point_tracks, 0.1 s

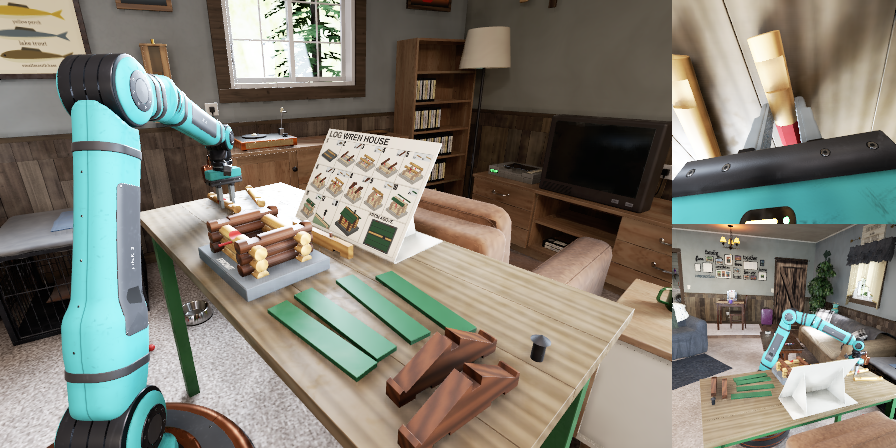R -380 -72 1263, 2 93 37, -76 25 -60, 28. Camera 405, -2 -93 -37
0: (221.7, 168.4, 1.219)
1: (232.6, 200.8, 1.277)
2: (219.6, 203.8, 1.249)

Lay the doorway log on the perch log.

0: (221.1, 165.8, 1.214)
1: (231.7, 198.5, 1.272)
2: (219.5, 201.3, 1.245)
